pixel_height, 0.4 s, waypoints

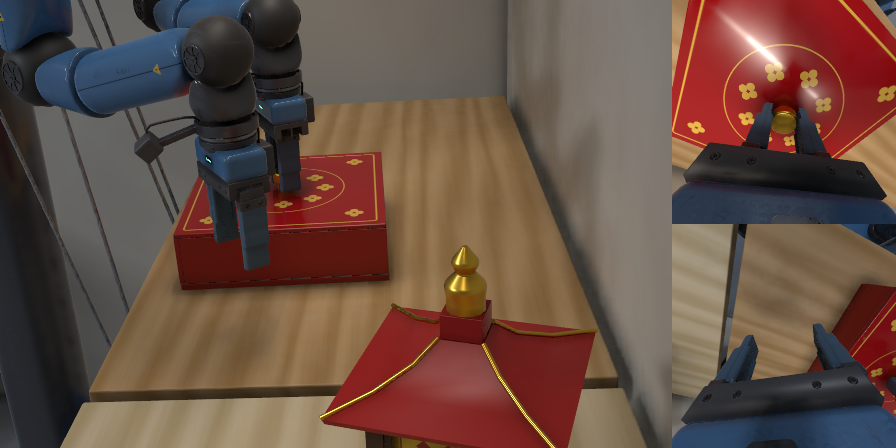R -139 450 979, 0 100 0, -47 0 88, 78. L -103 472 1240, 0 100 0, -37 0 93, 33. Base. Camera 573, -3 40 91, 100 7 0

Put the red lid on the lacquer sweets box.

R240242124500500500500 L284177101500500500545 B500500500
